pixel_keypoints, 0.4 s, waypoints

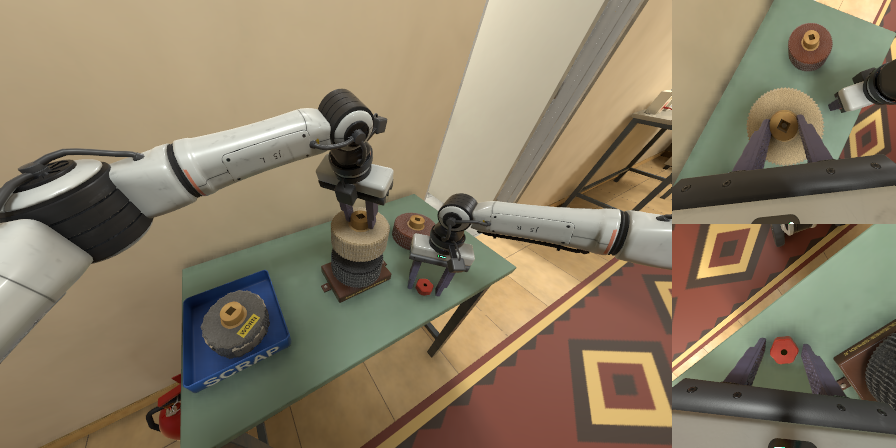R 243 172 615, 0 76 65, -95 -20 23, 62. L 57 -12 521, 18 48 86, 88 31 -36, 45. Base. Head -7 41. Camera 553, 0 -75 -66

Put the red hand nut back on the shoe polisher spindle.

R600549499602598499571586499 L517457536533507533513496525 B500500500 E499500
